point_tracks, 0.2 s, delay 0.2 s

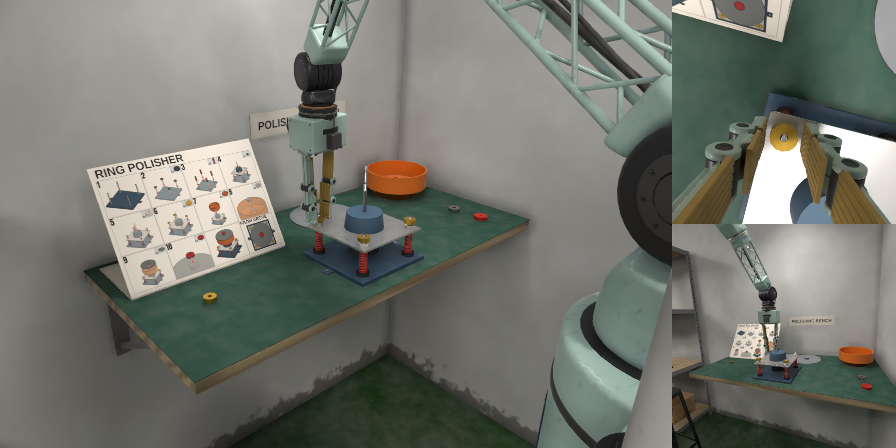R -43 -32 1347, -1 92 39, 66 -29 70, 39. Base. Camera 625, 1 -92 -39
0: (317.2, 163.7, 1.300)
1: (309.4, 213.5, 1.327)
2: (325.5, 207.0, 1.368)
base: (0.000, 0.000, 0.000)

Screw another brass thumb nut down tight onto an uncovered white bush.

0: (317.2, 163.6, 1.300)
1: (316.4, 214.5, 1.320)
2: (318.7, 205.8, 1.374)
